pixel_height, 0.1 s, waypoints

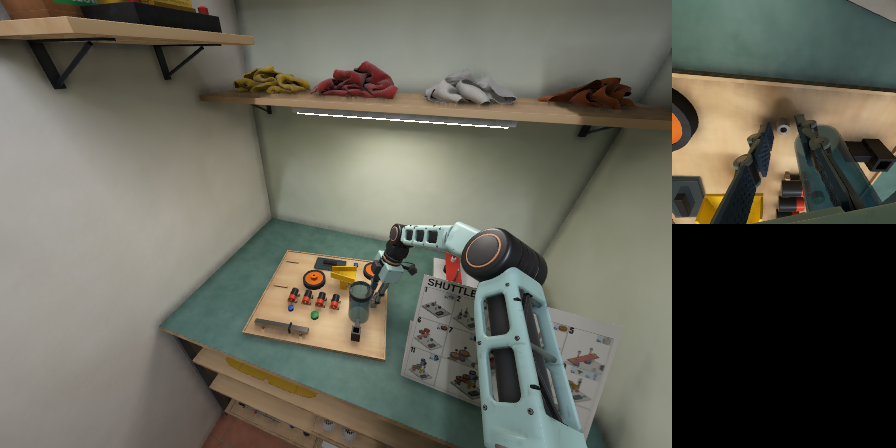R 130 719 587, -27 96 -5, 18 0 -98, 33. Base. Camera 756, 0 56 83, 100 0 0

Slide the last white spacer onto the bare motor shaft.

R371297037500500500467 B500500500
